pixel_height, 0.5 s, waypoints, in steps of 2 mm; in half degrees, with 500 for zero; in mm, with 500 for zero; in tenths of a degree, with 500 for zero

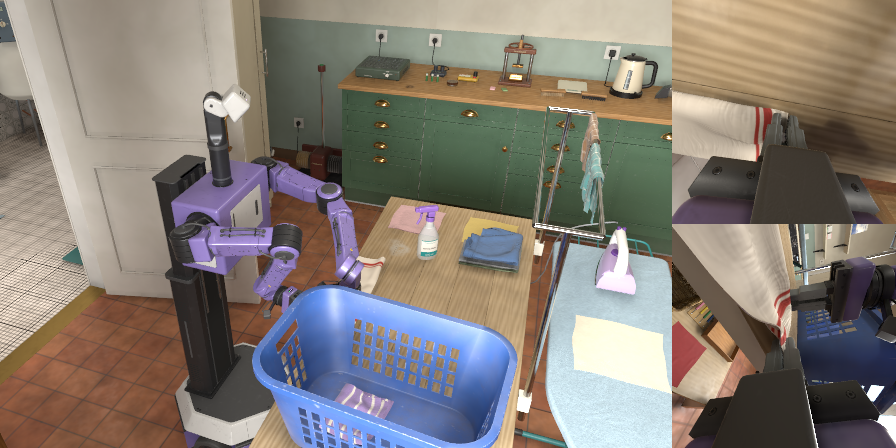R -76 1222 1392, 80 15 -58, 12 -99 -9, 6. L 37 1215 1364, 1 100 3, -33 3 -94, 11. Base. Camera 2032, 0 53 85, 100 1 0

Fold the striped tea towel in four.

R314317402500500501499 L349319407500500499492 B500500500
